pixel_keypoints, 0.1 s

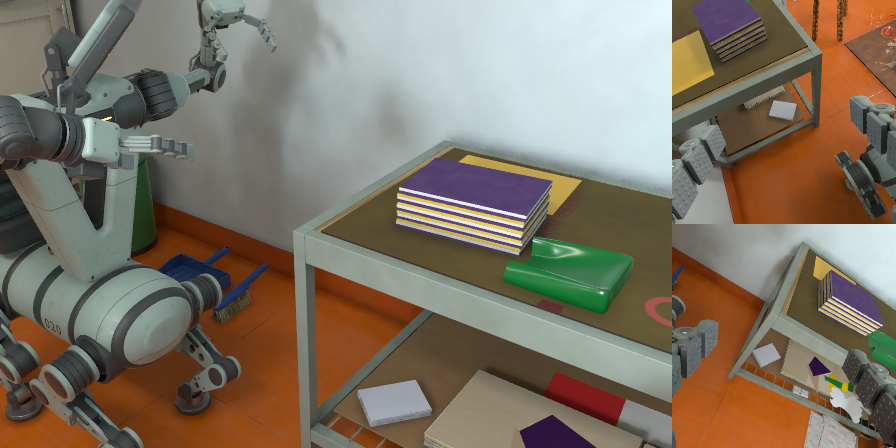R -263 -99 1035, 54 7 84, 84 -6 -53, 116. L -191 -379 1529, 48 83 -27, -79 29 -54, 116. Camera 1275, -1 -89 -46

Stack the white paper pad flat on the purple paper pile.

R262399509 L391197505388264506439250505
